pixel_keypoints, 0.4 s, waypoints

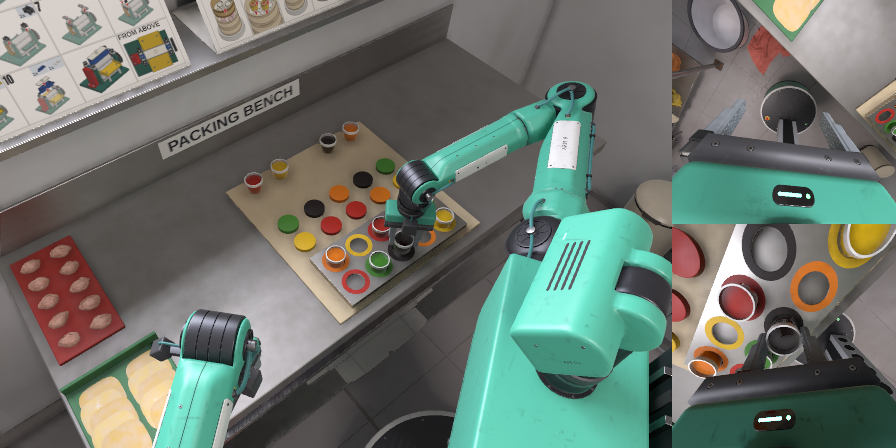R 164 38 1247, -3 61 79, 100 9 -3, 47. L -156 274 819, -3 61 79, 35 -74 58, 110. Base. Camera 1083, 3 -60 -80

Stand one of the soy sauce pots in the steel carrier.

R572483513549527512581532512 L391711500 B500500500
